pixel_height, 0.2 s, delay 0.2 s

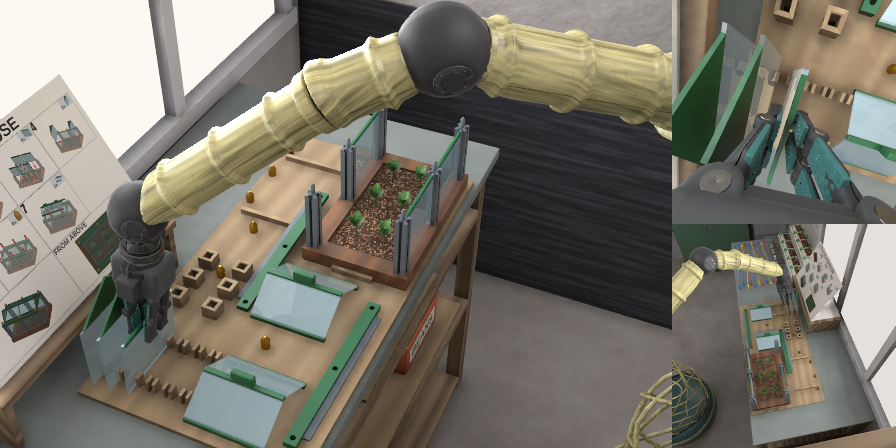R -301 1071 1023, -9 100 3, 90 9 -43, 16. Camera 1188, 0 65 76, 100 1 0

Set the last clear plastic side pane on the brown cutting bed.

R147320117500500500484
